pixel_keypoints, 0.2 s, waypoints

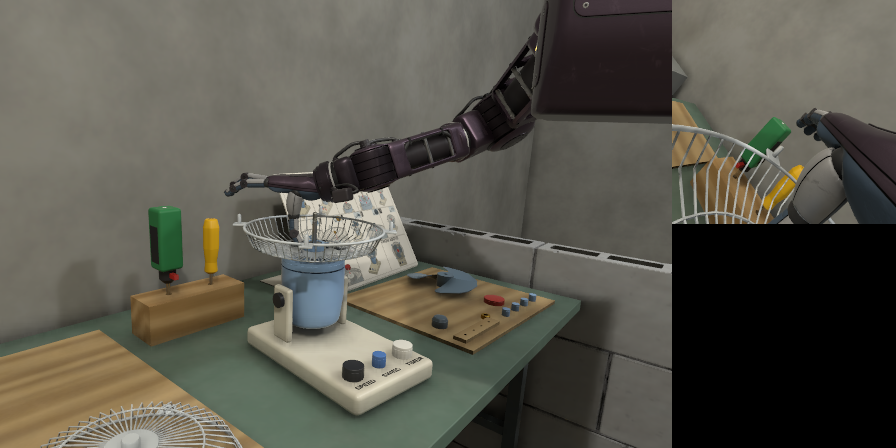R -122 -2 745, -55 79 26, -81 -58 5, 81, tips 17 -32 88, 18 110 89, 4 111 91, -11 111 87, -26 105 70. Base. Camera 363, 4 -98 -20

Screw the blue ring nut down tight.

R469407529454520528407468528t495499499i500500500m500499499r500500500l500500500 B500500500
